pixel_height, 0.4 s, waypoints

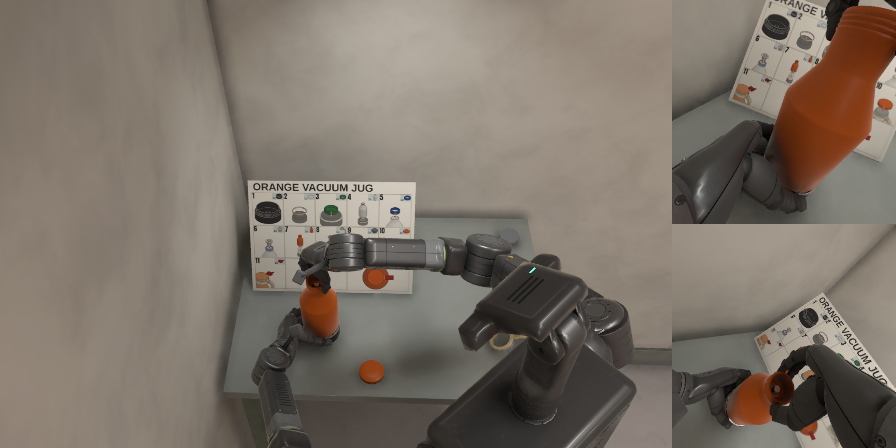R -89 1213 911, -1 100 -1, -55 0 83, 41, tips 13 19 124, 24 75 125, 6 74 125, -10 40 59, -21 40 54. L -97 1394 904, 71 59 38, 48 0 -88, 85, tips 15 2 125, 24 -98 126, 7 -97 126, -10 -43 56, -22 -42 51. Base. Camera 1418, -3 74 67, 100 4 0

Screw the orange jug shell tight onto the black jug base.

R316280205501557499485t506520496i499490498m500490498r499502497l500502497 L317327024500500500485t501469500i499513502m500517500r500500500l500500500 B500500500
